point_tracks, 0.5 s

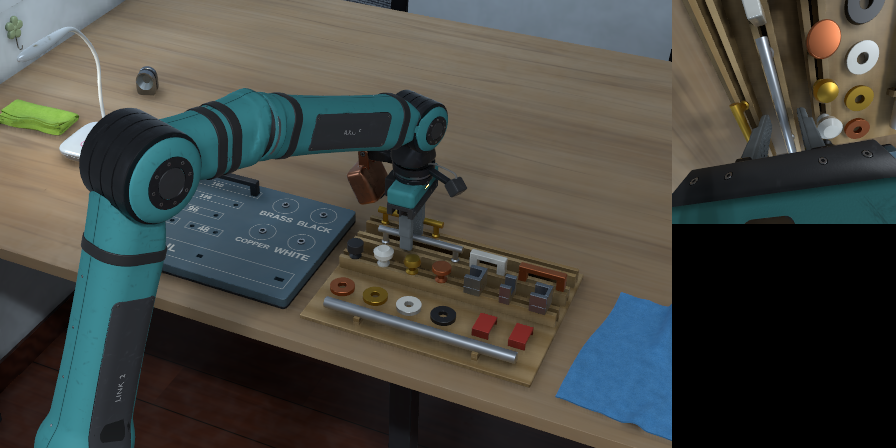R 129 19 1904, 1 81 58, -44 53 -73, 36. Camera 1935, -2 -81 -58
0: (412.5, 175.0, 1.835)
1: (417.0, 225.5, 1.925)
2: (404.2, 243.2, 1.884)

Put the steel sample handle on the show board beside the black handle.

0: (412.8, 175.4, 1.835)
1: (413.3, 231.5, 1.912)
2: (408.7, 237.9, 1.897)
